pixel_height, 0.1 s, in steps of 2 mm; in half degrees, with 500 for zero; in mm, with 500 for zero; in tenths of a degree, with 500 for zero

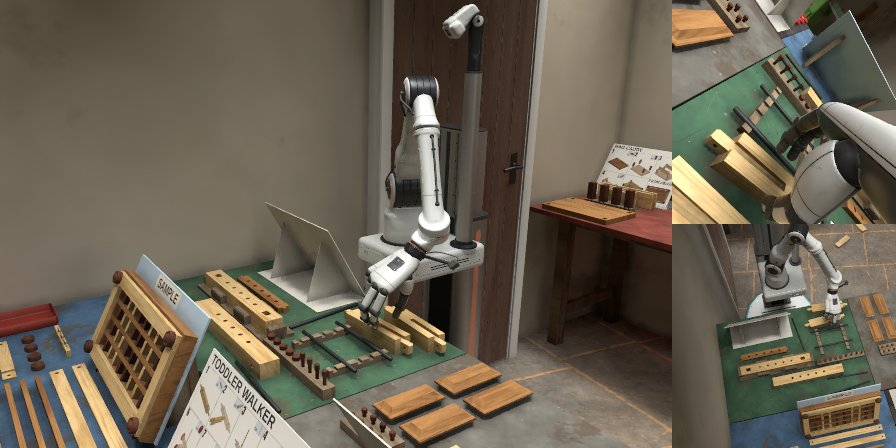R 135 756 1608, -16 97 21, -80 0 -60, 67, tips 21 22 177, 34 110 178, 9 111 178, -14 57 94, -30 56 85. Base. Camera 1595, 0 29 96, 100 0 0

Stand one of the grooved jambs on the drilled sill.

R383324406500500500501t500500500i500500500m500500500r500500500l500500500 B500500500
